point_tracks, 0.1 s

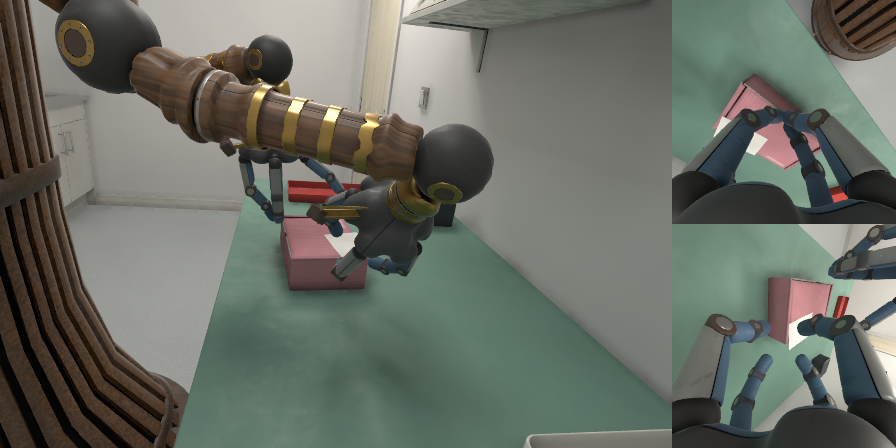R 35 36 669, -31 35 89, 57 -68 46, 60, tips 0 -40 179, 40 0 178, 0 40 178, -40 0 179. L -115 -23 803, 1 94 34, -99 5 -12, 130, tips 0 10 179, 12 -1 180, 0 -140 161, -12 0 180. Base. Camera 1266, 9 -93 -36
0: (385.9, 218.8, 0.562)
1: (342.2, 261.8, 0.650)
2: (368.7, 228.0, 0.687)
3: (0.000, -0.040, 0.179)
4: (0.040, 0.000, 0.178)
5: (0.000, 0.040, 0.178)
6: (-0.040, 0.000, 0.179)
10: (273.9, 151.3, 0.762)
11: (239.2, 213.1, 0.794)
12: (314.8, 209.7, 0.812)
13: (0.000, 0.010, 0.179)
14: (0.012, -0.001, 0.180)
15: (0.000, -0.140, 0.161)
16: (-0.012, 0.000, 0.180)
base: (0.000, 0.000, 0.000)

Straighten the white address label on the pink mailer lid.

0: (395.5, 228.8, 0.569)
1: (349.7, 263.0, 0.663)
2: (376.3, 228.6, 0.694)
10: (273.6, 162.6, 0.765)
11: (237.3, 221.7, 0.799)
12: (311.6, 220.8, 0.818)
13: (0.000, 0.007, 0.177)
14: (0.008, 0.000, 0.177)
16: (-0.008, 0.000, 0.177)
